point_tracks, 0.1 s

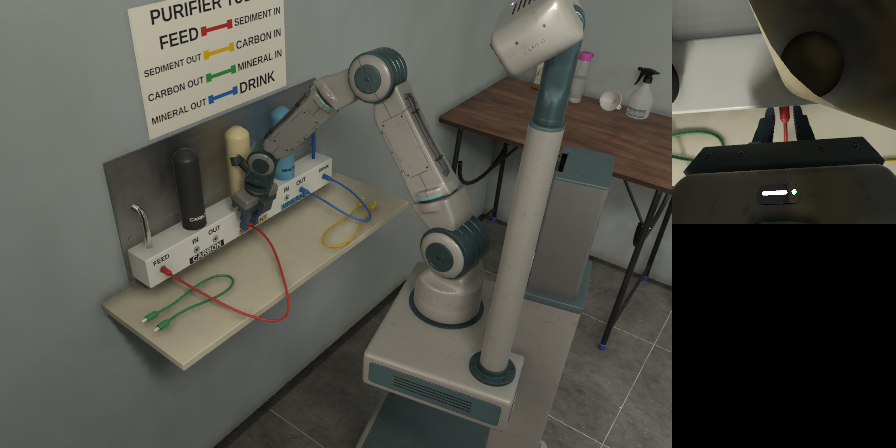R -224 -4 1558, -26 68 68, 62 -42 66, 26. Base. Camera 928, 1 -83 -55
0: (256.1, 187.9, 1.476)
1: (241.6, 225.2, 1.543)
2: (254.4, 217.7, 1.573)
base: (0.000, 0.000, 0.000)

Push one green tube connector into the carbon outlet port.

0: (256.0, 187.3, 1.474)
1: (241.6, 224.8, 1.541)
2: (254.4, 217.3, 1.572)
base: (0.000, 0.000, -0.001)
